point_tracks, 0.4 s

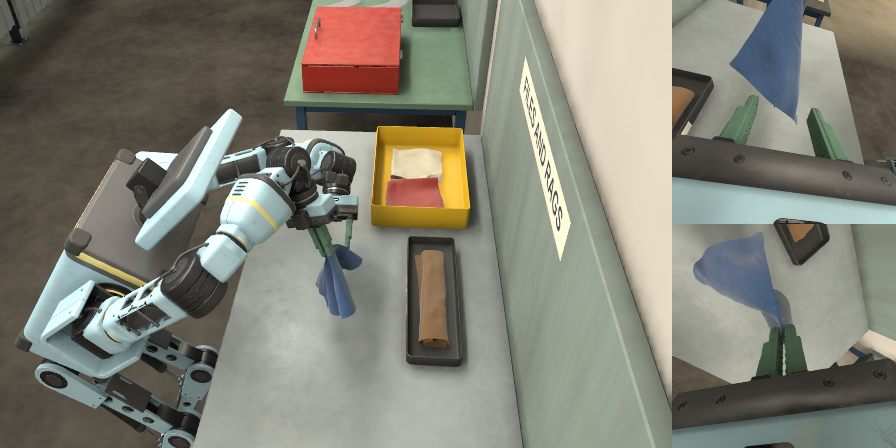R -20 55 1423, 37 85 37, 81 -9 -59, 5. L -8 47 1585, -7 91 -40, -100 -4 8, 59. Base. Camera 1276, -3 -76 -65
0: (304.3, 200.4, 1.378)
1: (321.1, 249.2, 1.430)
2: (330.6, 248.4, 1.415)
10: (334.9, 197.7, 1.633)
11: (315.3, 242.2, 1.588)
12: (348.0, 243.5, 1.582)
base: (0.000, 0.000, 0.000)

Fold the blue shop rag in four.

0: (302.9, 204.1, 1.362)
1: (319.9, 250.4, 1.425)
2: (328.2, 252.1, 1.405)
10: (334.7, 192.7, 1.635)
11: (314.3, 237.4, 1.593)
12: (348.6, 238.8, 1.586)
